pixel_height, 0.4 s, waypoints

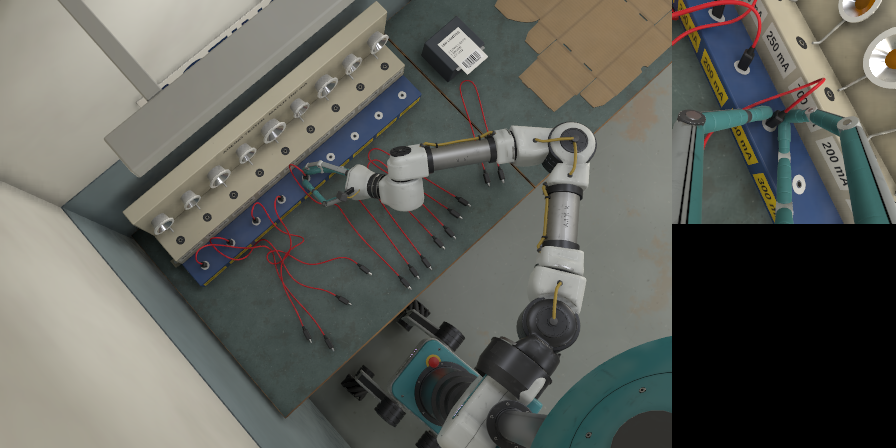R -78 1455 397, -80 53 29, 20 -22 95, 11, tips 0 -23 197, 7 3 200, -4 3 199. Base. Camera 1525, 0 98 18, 100 0 0

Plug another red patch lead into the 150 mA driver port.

R316174090487502490498t500501500i500494499m503498499 B500500500
